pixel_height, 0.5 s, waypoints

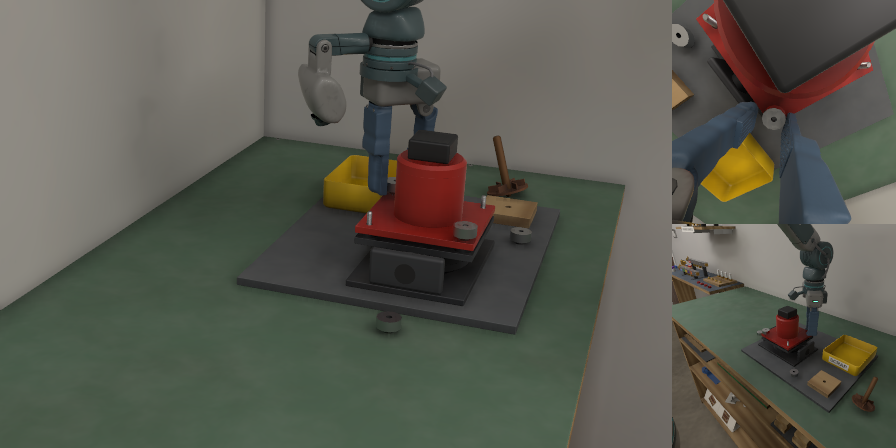R 73 400 1186, 0 100 0, -91 0 -41, 34. Camera 488, 1 36 93, 100 -4 0

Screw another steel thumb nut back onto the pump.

R385185088500401500500
